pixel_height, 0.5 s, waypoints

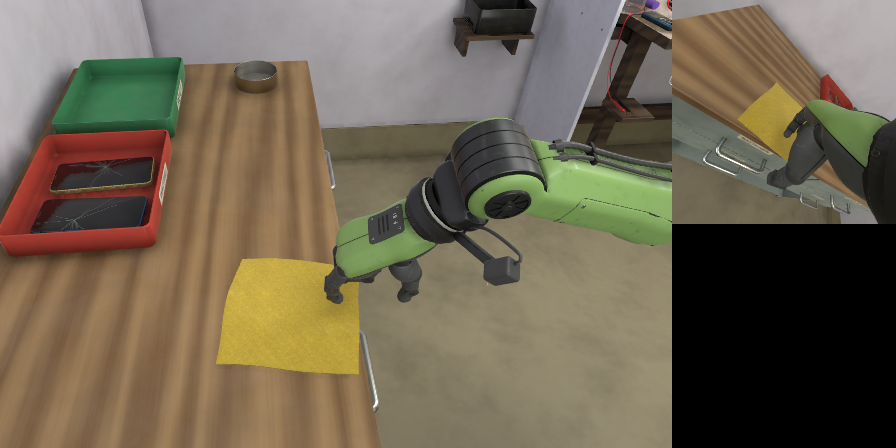R 51 468 381, 5 98 19, -100 6 -1, 41, tips 15 8 125, 15 85 126, 6 44 74, -10 40 66. Camera 507, 2 68 73, 100 -2 0

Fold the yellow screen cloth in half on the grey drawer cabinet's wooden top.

R374301032495509498500t500500500i500500500m500500500r500500500
